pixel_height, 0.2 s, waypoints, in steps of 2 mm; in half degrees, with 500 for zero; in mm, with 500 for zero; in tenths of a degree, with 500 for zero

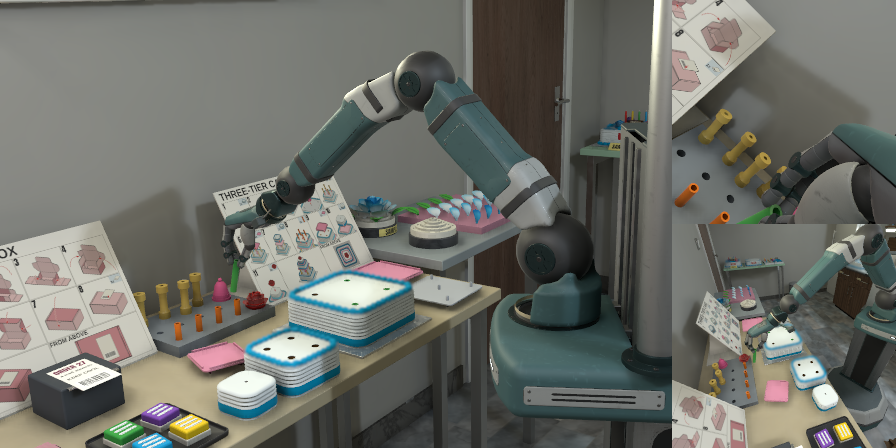R -229 478 1587, -20 97 16, -76 -25 60, 5, tips 15 36 124, 24 56 125, 6 56 125. Base. Camera 1413, -1 25 97, 100 5 0

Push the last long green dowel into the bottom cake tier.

R298257465506517507495t500505498i499499500m500497499 B500500500
